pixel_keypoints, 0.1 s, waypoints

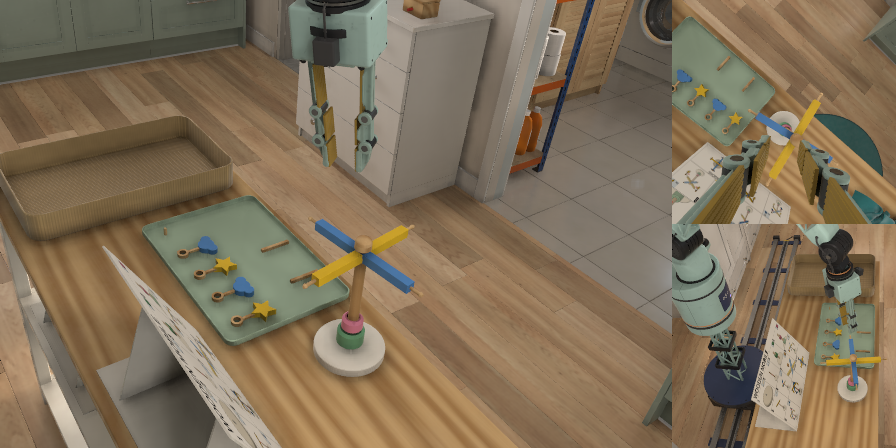R 15 -115 1074, 5 80 60, 93 19 -32, 42. Camera 946, 9 -81 -58

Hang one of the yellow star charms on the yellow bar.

R481302525472402521509401528
